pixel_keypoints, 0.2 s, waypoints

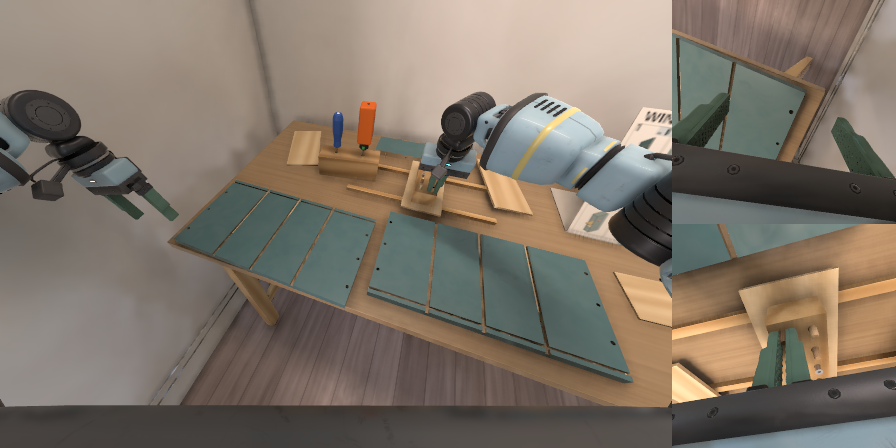R 266 -100 610, 6 51 86, -94 -26 22, 6. L -401 -23 489, 25 67 70, -93 -3 37, 110. Base. Head 0 50. Camera 475, 0 -64 -77

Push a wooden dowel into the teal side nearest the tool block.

R612392500599446502593443499 L263414500
